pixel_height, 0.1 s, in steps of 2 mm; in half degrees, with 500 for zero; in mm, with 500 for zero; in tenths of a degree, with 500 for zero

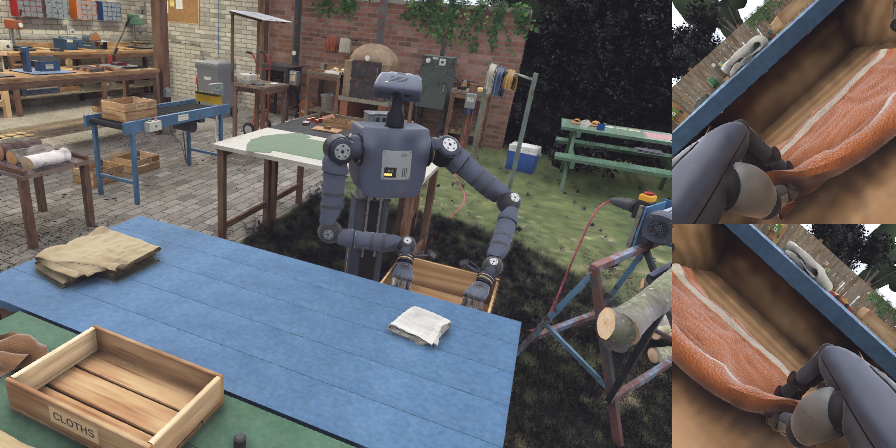R 337 936 1605, -5 94 -34, -15 -35 -92, 3, tips 16 32 125, 22 50 125, 5 52 126, -12 47 122, -27 84 110. L 542 936 1518, -21 94 -28, 56 35 75, 0, tips 14 -36 125, 22 -51 126, 3 -51 126, -13 -47 122, -27 -49 109. Base. Camera 1621, 3 38 93, 100 -9 0

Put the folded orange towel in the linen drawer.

R403299342497500500497t506546475i496475486m500485492l500501500 L463316342499500502500t507454474i496527486m503515492r500500500l500500500 B500500500
